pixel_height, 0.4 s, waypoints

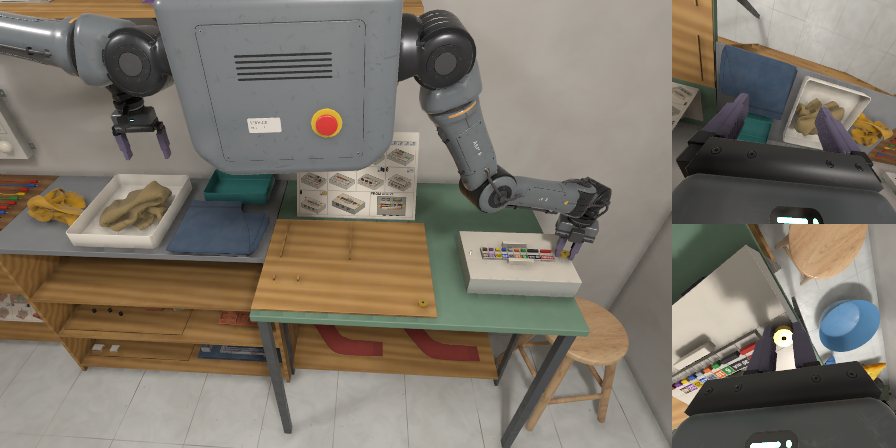R 645 846 857, 0 100 0, 91 0 -40, 26. L -522 549 966, 0 100 0, -100 0 -2, 94. Base. Camera 926, -2 64 77, 100 3 0

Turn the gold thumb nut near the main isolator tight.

R564252081500499500515 L147152378 B500500500
